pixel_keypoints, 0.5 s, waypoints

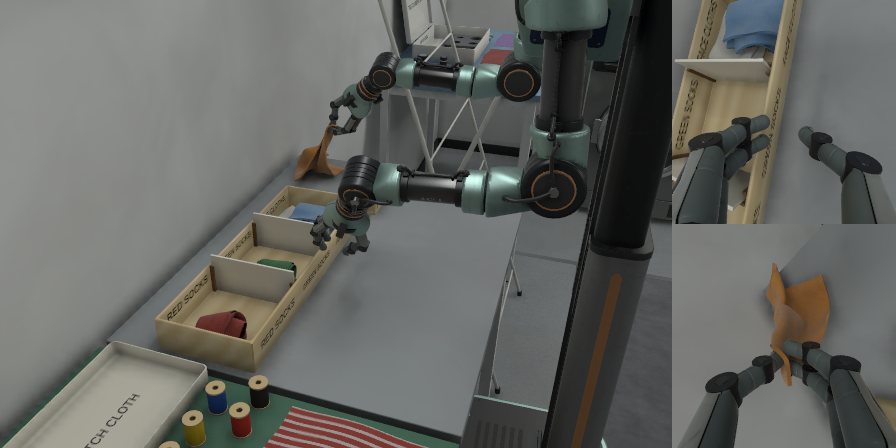R -4 -264 1745, -53 46 71, 45 86 -22, 0, tips 0 -7 144, 12 7 145, -12 8 146. L 1 43 1323, -18 49 85, 92 38 -2, 30, tips 0 24 146, 12 -23 147, -12 -23 147. Base. Camera 800, -1 -87 -50

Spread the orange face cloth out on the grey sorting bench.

R534277482507319480508327477t500504499i500496499m500496498 L511486500511538500487522500t500499500i500500500m500500500 B500500500
